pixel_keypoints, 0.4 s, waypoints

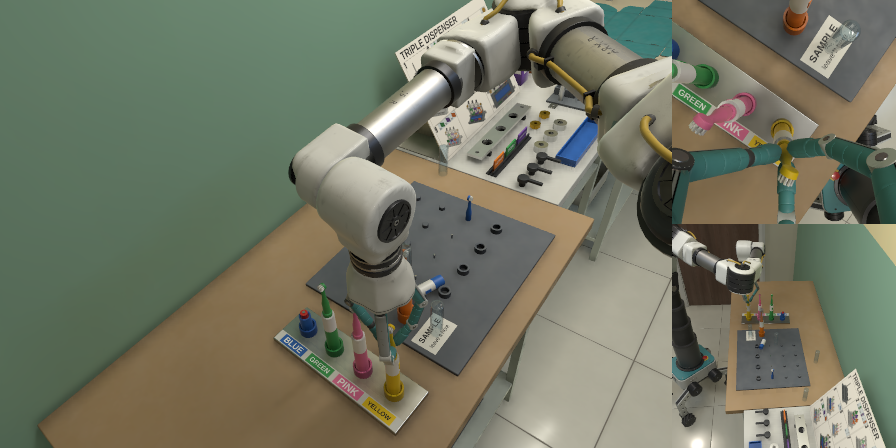R 78 175 709, 16 67 73, 80 35 -49, 6, tips 0 -9 198, 10 4 199, -6 6 198. Base. Camera 1610, -11 -73 -67

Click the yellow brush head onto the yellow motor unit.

R546609501546674498559684502t500499500i501500501m499500501 B500500500
